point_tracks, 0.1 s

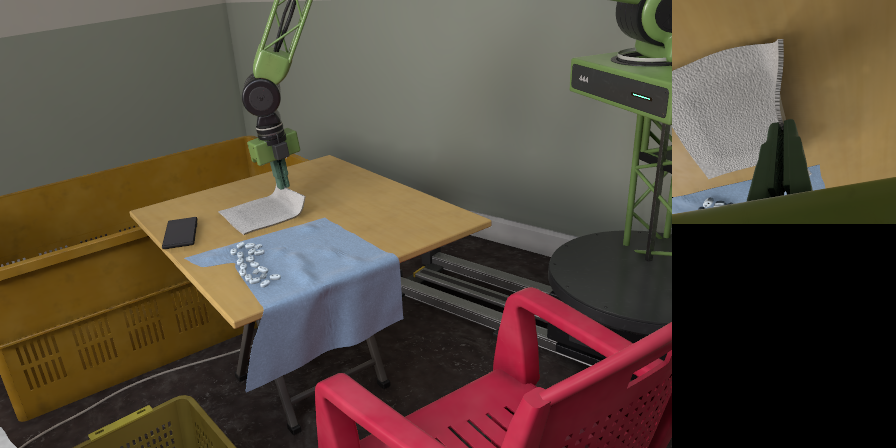R -127 -84 1505, 17 88 45, 84 -37 39, 4. Camera 1091, -9 -91 -41
0: (272.5, 142.7, 1.452)
1: (279.1, 190.2, 1.501)
2: (287.5, 186.9, 1.510)

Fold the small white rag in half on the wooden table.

0: (271.7, 142.6, 1.451)
1: (278.5, 190.1, 1.500)
2: (287.6, 186.4, 1.510)
